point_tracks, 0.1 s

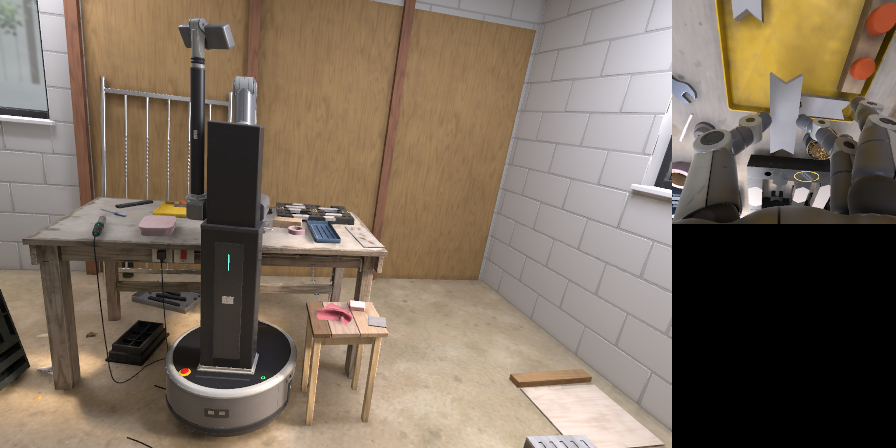R -484 -130 2088, -11 95 28, -24 -30 92, 32, tips 0 -29 176, 30 95 176, 0 27 178, -30 95 176. Base. Camera 600, 11 -95 -28
0: (249.1, 178.5, 2.055)
1: (248.3, 200.9, 2.064)
2: (248.1, 198.6, 2.113)
3: (0.000, -0.029, 0.176)
4: (0.030, 0.095, 0.176)
5: (0.000, 0.027, 0.178)
6: (-0.030, 0.095, 0.176)
base: (0.000, 0.000, 0.000)

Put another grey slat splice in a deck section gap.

0: (259.2, 179.1, 2.069)
1: (258.3, 201.0, 2.085)
2: (258.0, 199.4, 2.120)
3: (0.000, -0.020, 0.173)
4: (0.030, 0.094, 0.176)
5: (0.000, 0.011, 0.173)
